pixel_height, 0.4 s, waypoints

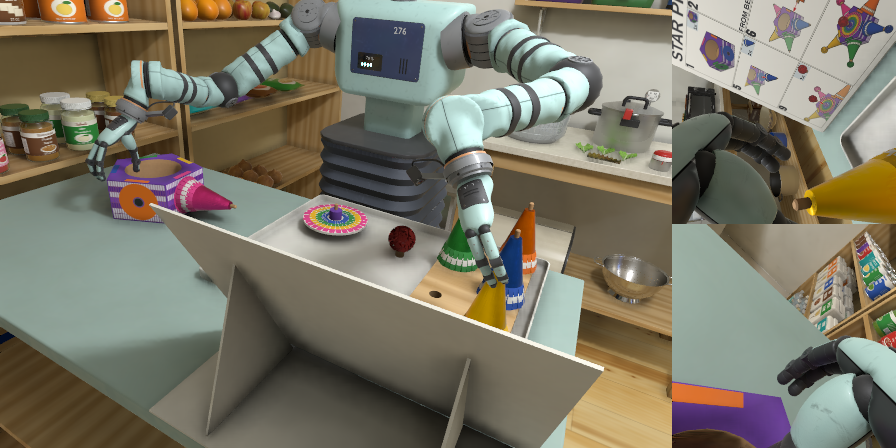R -437 365 903, 0 100 0, -65 0 -76, 62, tips 13 2 105, 18 76 105, 4 76 106. L 231 312 522, 50 86 -9, 18 0 98, 61, tips 12 -2 104, 18 -76 105, 4 -76 105. Base. Camera 470, 3 45 89, 100 -6 0

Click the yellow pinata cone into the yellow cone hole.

R118181081500499500488t500504500i500492500m500492500 L490285121500500500485t500492500i500507500m500508500 B500500500
